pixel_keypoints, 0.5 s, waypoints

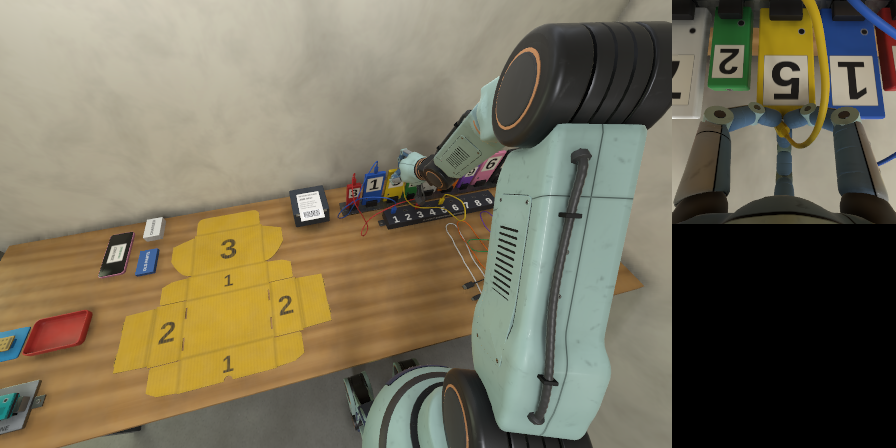R 207 -175 826, -17 -19 97, -92 -31 -23, 5, tips 0 -12 131, 8 4 130, -10 6 131. Base. Camera 1509, 0 -58 -82

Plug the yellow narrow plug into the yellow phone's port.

R579408482566414486561412490t500505497i496497497m507495494 B500500500
